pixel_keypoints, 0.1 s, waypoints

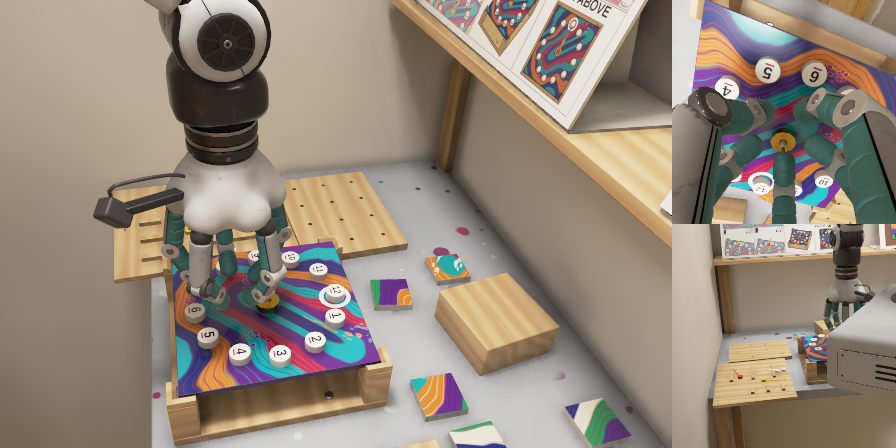R -103 56 571, -5 80 59, 32 -55 77, 33, tips 0 -25 146, 24 -8 147, 15 20 146, -15 20 147, -24 -8 147. Base. Camera 510, 5 -80 -59

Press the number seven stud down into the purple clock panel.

R389429500372631467418538531t500470507i539487506m518525507r482524506l458486506 B500500500
